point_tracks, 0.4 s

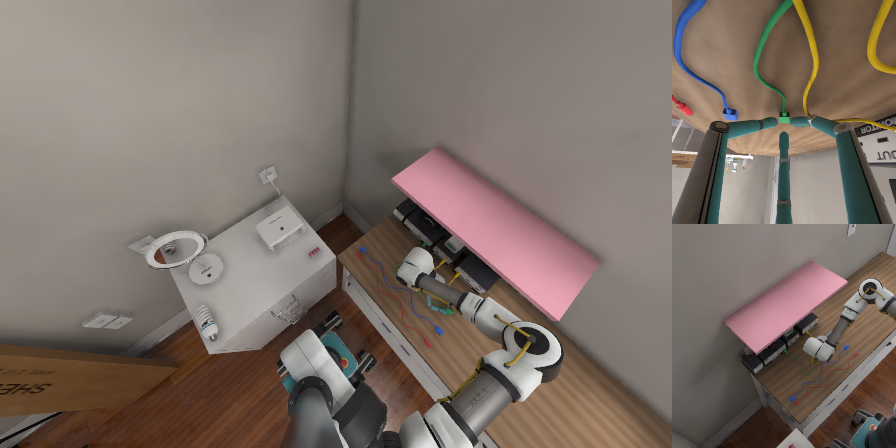R 461 346 912, 57 74 36, 81 -59 -6, 20, tips 0 -18 199, 15 9 200, -12 7 200. Base. Camera 1759, 0 -47 -89
0: (436.3, 289.4, 0.868)
1: (444.0, 310.8, 0.913)
2: (452.2, 305.3, 0.911)
3: (0.000, -0.018, 0.199)
4: (0.015, 0.009, 0.200)
5: (-0.012, 0.007, 0.200)
base: (0.000, 0.000, 0.000)

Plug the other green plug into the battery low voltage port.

0: (435.3, 290.6, 0.879)
1: (443.1, 311.5, 0.925)
2: (451.1, 306.0, 0.922)
